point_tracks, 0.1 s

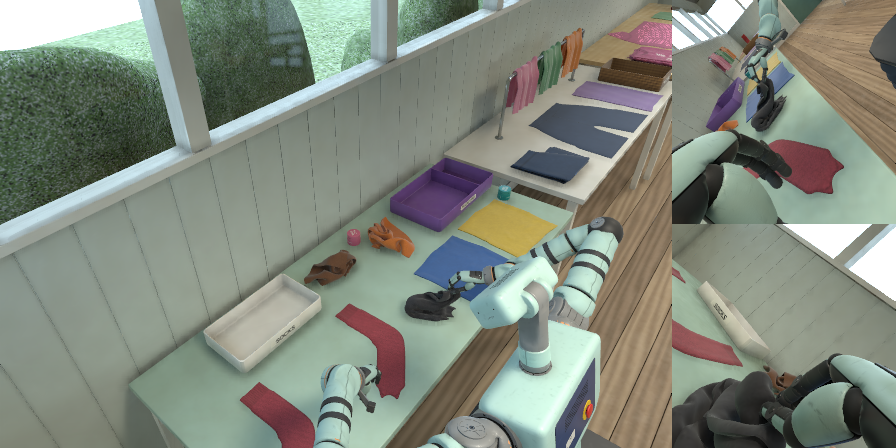R 389 221 1645, -47 63 62, -85 -51 -13, 0, tips 24 43 100, 17 52 106, 5 39 101. L 89 437 1305, 10 74 66, -51 61 -61, 48, tips 13 -9 105, 18 -70 105, 4 -69 105. Base. Camera 1267, -5 -80 -59
0: (475.5, 268.9, 1.570)
1: (454.6, 290.9, 1.646)
2: (449.6, 288.0, 1.644)
3: (0.024, 0.043, 0.100)
4: (0.017, 0.052, 0.106)
5: (0.005, 0.039, 0.101)
10: (366.1, 363.5, 1.226)
11: (362.7, 399.5, 1.284)
12: (374.9, 378.5, 1.326)
13: (0.013, -0.009, 0.105)
14: (0.018, -0.070, 0.105)
15: (0.004, -0.069, 0.105)
base: (0.000, 0.000, 0.000)

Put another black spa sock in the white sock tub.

0: (477.6, 274.0, 1.578)
1: (457.5, 296.5, 1.653)
2: (452.5, 293.7, 1.650)
3: (0.019, 0.071, 0.080)
4: (0.016, 0.020, 0.089)
5: (0.004, 0.035, 0.099)
10: (366.0, 363.6, 1.225)
11: (362.6, 399.7, 1.284)
12: (374.9, 378.5, 1.326)
15: (0.004, -0.070, 0.105)
